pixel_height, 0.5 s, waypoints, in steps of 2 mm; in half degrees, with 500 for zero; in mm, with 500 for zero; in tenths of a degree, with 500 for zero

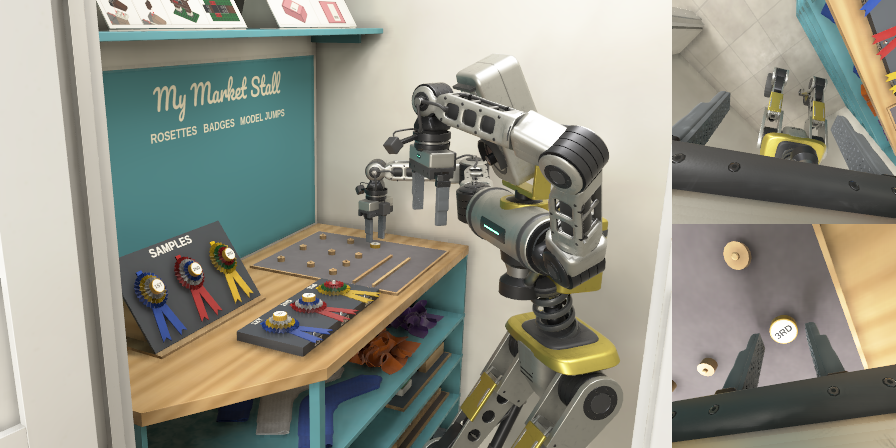R 122 631 2071, 0 100 0, 69 0 72, 45. L 177 342 1289, 0 100 0, -24 0 97, 110. Base. Camera 1533, 0 27 96, 100 0 0

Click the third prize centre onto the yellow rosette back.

R374241442 L428210596 B499500500
